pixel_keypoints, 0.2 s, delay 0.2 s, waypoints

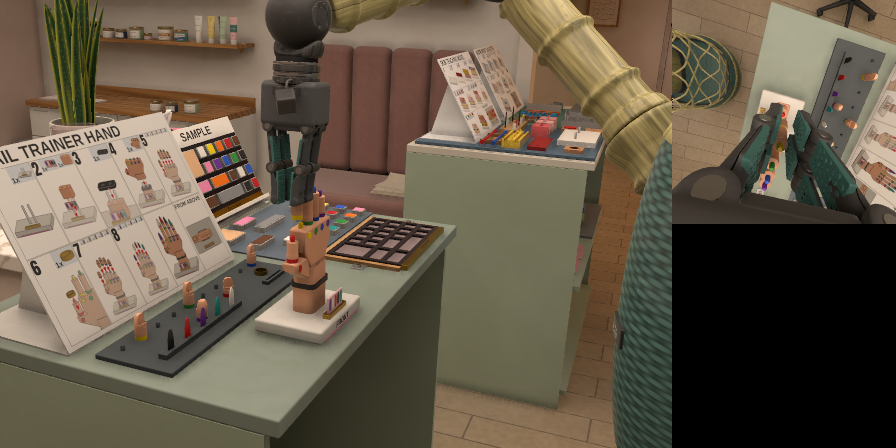R -60 -47 1002, -5 97 22, -92 -13 38, 16. Camera 481, 2 -95 -30

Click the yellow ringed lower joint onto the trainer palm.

R460320502465452510453450504
